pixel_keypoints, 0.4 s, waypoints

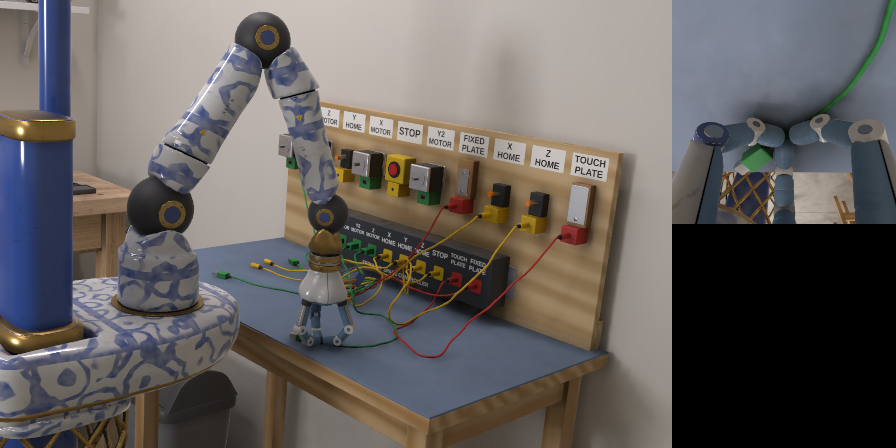R -32 226 1599, -7 97 22, 22 23 -95, 5, tips 0 -9 132, 13 7 130, -7 4 132. Base. Camera 582, 7 -97 -23

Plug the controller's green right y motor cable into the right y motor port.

R488572498482662496484667499t500504499i497499500m505497498 B500500500
